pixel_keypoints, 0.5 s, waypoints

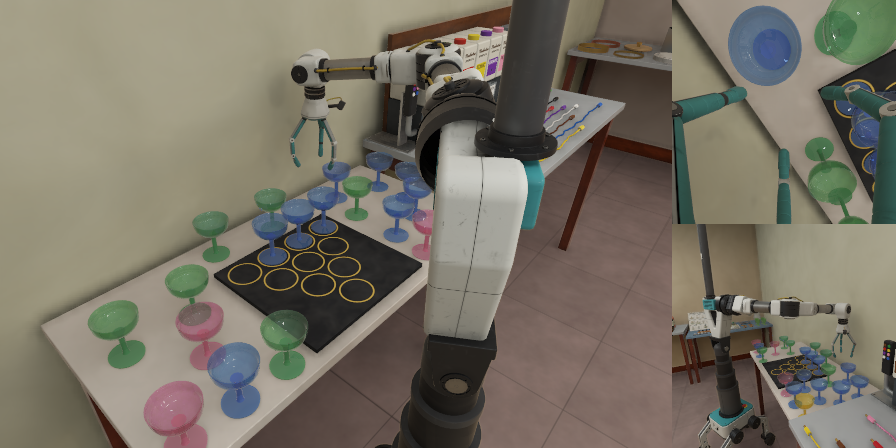R -61 -196 1419, 0 84 55, -21 54 -82, 99, tips 0 -56 200, 48 28 200, -49 28 200. Base. Camera 771, 0 -84 -55

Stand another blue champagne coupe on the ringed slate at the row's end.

R479350502484393504475418499t500500500i500500500m500500500 B444436500
